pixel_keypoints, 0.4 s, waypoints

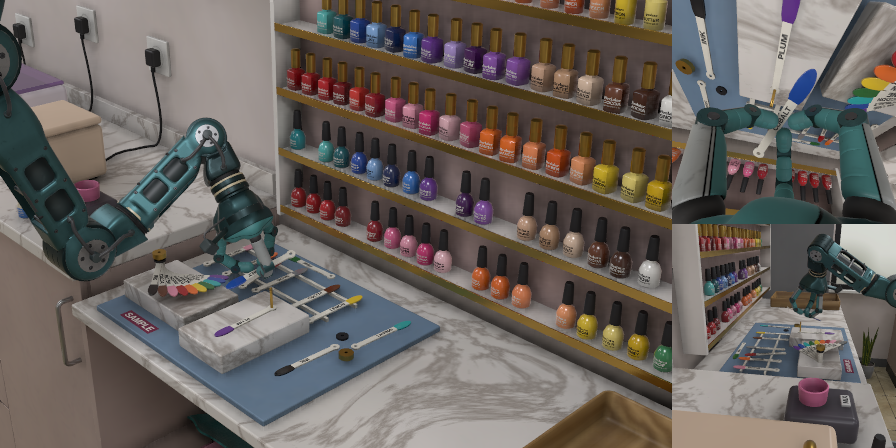R -131 79 1689, 20 80 57, -48 -42 77, 12, tips 0 -16 136, 12 7 136, -11 6 136. Base. Camera 1709, -1 -91 -43

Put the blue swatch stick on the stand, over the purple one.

R401501496411601488400593484t500502499i499500500m501499500 B500500500
